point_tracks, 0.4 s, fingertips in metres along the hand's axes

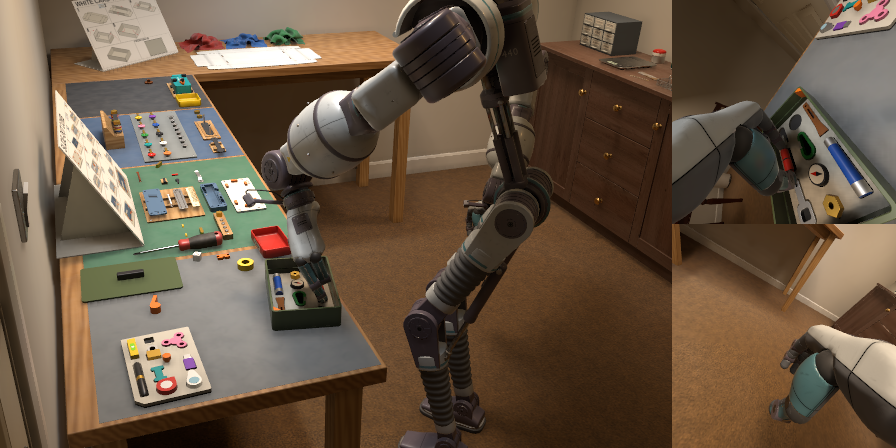R 475 45 2499, -2 89 46, -8 -46 88, 60, tips 21 18 153, 30 98 155, 6 98 154. L -34 128 1497, 29 83 48, -18 -45 87, 25, tips 21 -26 153, 22 -89 155, 9 -56 79. Base. Camera 1676, 2 -89 -45
0: (477.9, 204.7, 2.443)
1: (476.9, 241.9, 2.463)
2: (471.2, 230.7, 2.534)
3 thumb: (0.021, 0.018, 0.153)
4 index: (0.030, 0.098, 0.155)
5 middle: (0.006, 0.098, 0.154)
10: (300.3, 237.8, 1.439)
11: (316.6, 279.9, 1.517)
12: (320.3, 291.5, 1.478)
13 thumb: (0.021, -0.026, 0.153)
14 index: (0.022, -0.089, 0.155)
15 middle: (0.009, -0.056, 0.079)
base: (0.000, 0.000, 0.000)

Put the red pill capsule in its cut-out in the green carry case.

0: (477.8, 204.6, 2.444)
1: (476.9, 241.8, 2.463)
2: (471.2, 230.7, 2.534)
3 thumb: (0.022, 0.018, 0.153)
10: (300.2, 237.9, 1.440)
11: (316.4, 279.3, 1.520)
12: (320.5, 292.4, 1.475)
13 thumb: (0.021, -0.022, 0.153)
14 index: (0.021, -0.093, 0.155)
